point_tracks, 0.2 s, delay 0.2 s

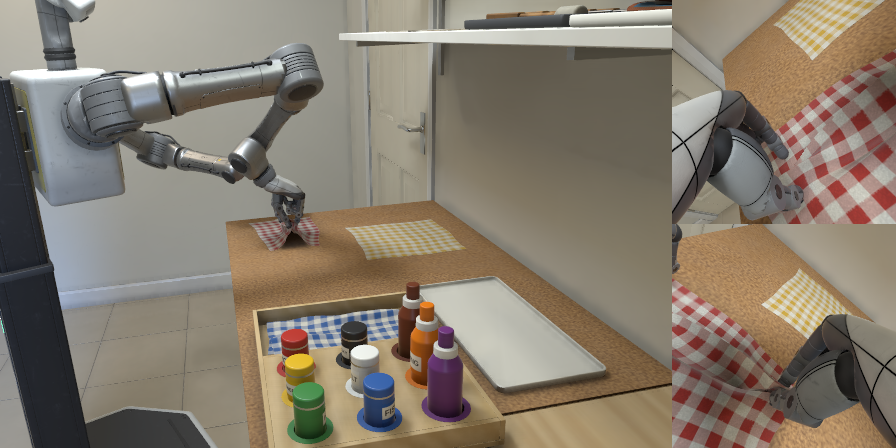R -127 0 1623, 4 95 32, 97 -12 23, 0, tips 18 46 133, 17 61 135, 7 48 67, -11 47 60. L -148 -20 1823, 4 95 32, -98 9 -15, 19, tips 15 -27 134, 16 -77 136, 7 -47 80, -11 -43 71. Base. Camera 568, -4 -95 -32
0: (287.0, 181.6, 1.585)
1: (286.2, 223.5, 1.620)
2: (293.2, 222.7, 1.625)
3: (0.018, 0.046, 0.133)
4: (0.017, 0.061, 0.135)
5: (0.007, 0.048, 0.067)
6: (-0.011, 0.047, 0.060)
10: (285.4, 179.6, 1.785)
11: (281.9, 217.1, 1.820)
12: (294.2, 216.0, 1.826)
13: (0.015, -0.027, 0.134)
14: (0.016, -0.077, 0.136)
15: (0.007, -0.047, 0.080)
16: (-0.011, -0.043, 0.071)
base: (0.000, 0.000, 0.000)

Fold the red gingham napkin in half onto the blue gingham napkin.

0: (286.9, 181.6, 1.585)
1: (286.2, 223.6, 1.620)
2: (293.2, 222.7, 1.625)
3: (0.021, 0.072, 0.120)
4: (0.024, 0.032, 0.120)
5: (0.007, 0.048, 0.068)
10: (283.7, 179.7, 1.784)
11: (281.4, 217.1, 1.820)
12: (291.3, 216.2, 1.825)
13: (0.016, -0.031, 0.134)
14: (0.016, -0.070, 0.136)
15: (0.007, -0.047, 0.081)
16: (-0.011, -0.043, 0.072)
